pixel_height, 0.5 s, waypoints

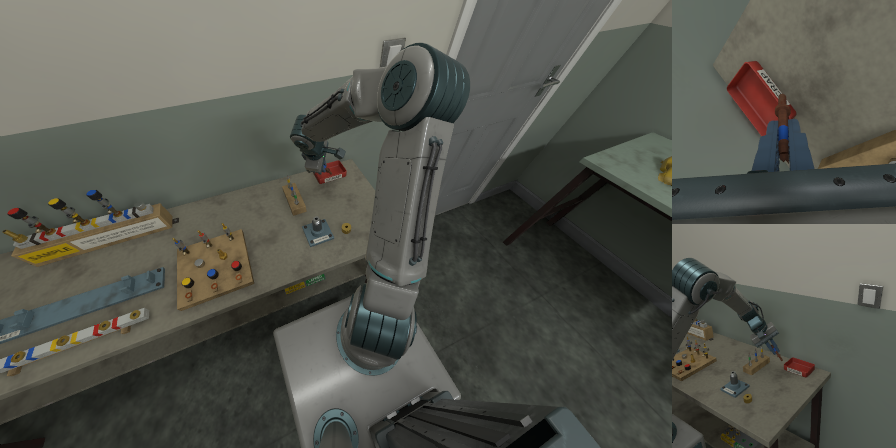R -47 530 651, 15 88 45, -21 47 -86, 8. Camera 664, 0 80 60, 100 0 0

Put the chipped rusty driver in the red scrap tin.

R327157086500450450492
